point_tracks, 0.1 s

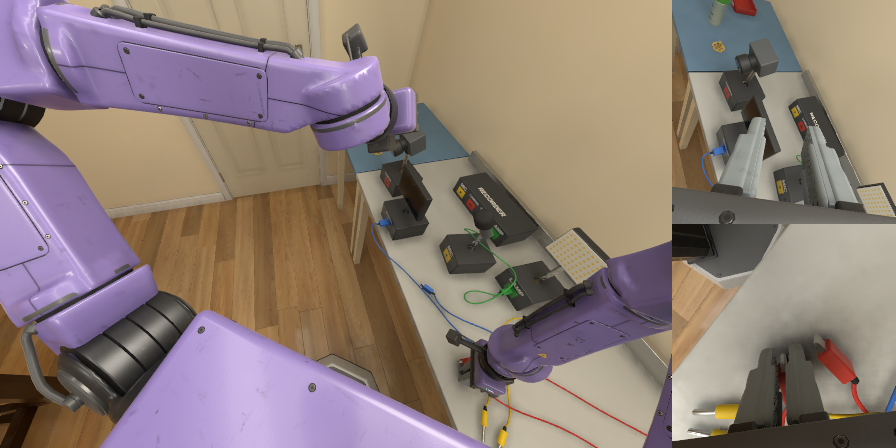R 326 382 578, -6 69 72, 41 -64 65, 11. L 108 -174 403, 48 -27 84, 87 3 -49, 33. Base. Camera 710, 0 -58 -81
0: (491.4, 363.2, 0.492)
1: (464.8, 382.3, 0.568)
2: (465.2, 369.1, 0.588)
10: (373.5, 114.9, 0.303)
11: (412.3, 120.4, 0.391)
12: (381.9, 125.8, 0.416)
base: (0.000, 0.000, 0.000)

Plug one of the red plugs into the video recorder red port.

0: (494.7, 362.8, 0.483)
1: (466.7, 379.6, 0.562)
2: (467.1, 371.0, 0.575)
10: (374.9, 117.9, 0.304)
11: (413.2, 122.7, 0.392)
12: (382.9, 128.0, 0.418)
